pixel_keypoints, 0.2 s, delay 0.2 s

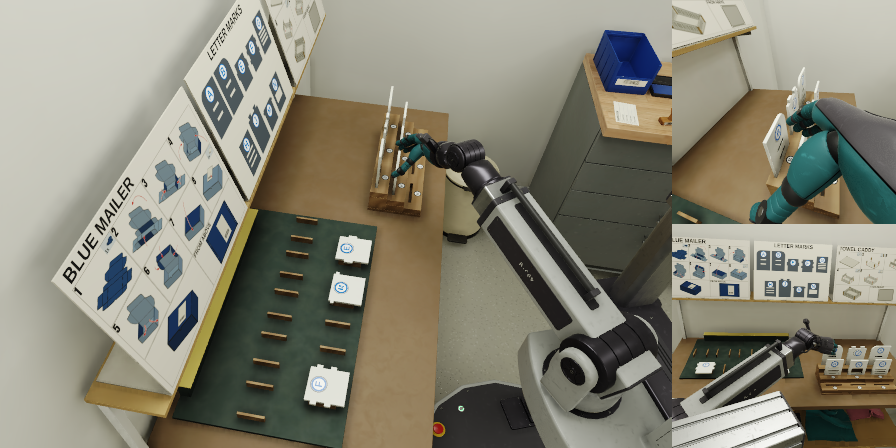R 165 -174 1381, -72 37 60, 17 -73 66, 93, tips 15 -13 120, 21 107 117, 4 109 121, -12 109 117, -29 105 96. Base. Camera 1139, 3 -67 -75

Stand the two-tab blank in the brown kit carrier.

R564394432533460444539415447t500500500i500500500m500500500r500500500l500500500
